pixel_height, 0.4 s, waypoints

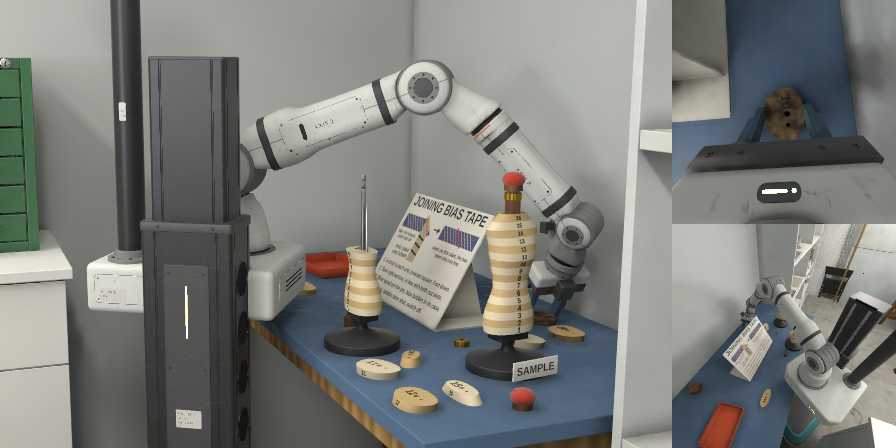R 398 476 1814, -18 85 50, 94 0 35, 55. Base. Camera 495, 0 17 99, 100 -1 0

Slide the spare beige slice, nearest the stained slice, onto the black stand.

R539311019500500500519 B500500500
